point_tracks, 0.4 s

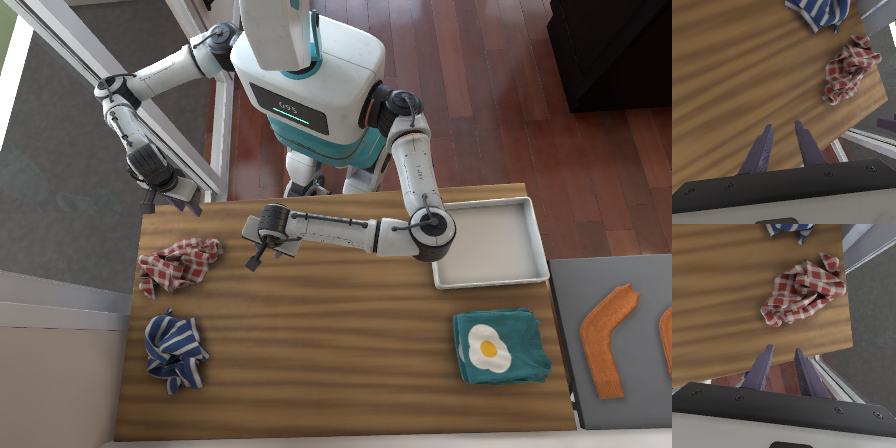R -410 -42 1017, -3 36 93, -95 -30 9, 40. L -177 69 966, -22 28 93, -92 -38 -10, 40. Base. Camera 1899, -7 -30 -95
0: (171.7, 188.9, 0.905)
1: (198.4, 211.1, 1.014)
2: (178.8, 204.8, 1.019)
10: (270.8, 238.1, 0.854)
11: (257.6, 244.9, 0.963)
12: (278.9, 253.2, 0.969)
base: (0.000, 0.000, 0.000)

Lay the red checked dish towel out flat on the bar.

0: (171.7, 188.6, 0.905)
1: (198.4, 210.9, 1.014)
2: (178.8, 204.7, 1.019)
10: (270.4, 237.9, 0.854)
11: (257.3, 244.7, 0.963)
12: (278.5, 253.0, 0.969)
base: (0.020, 0.002, 0.165)
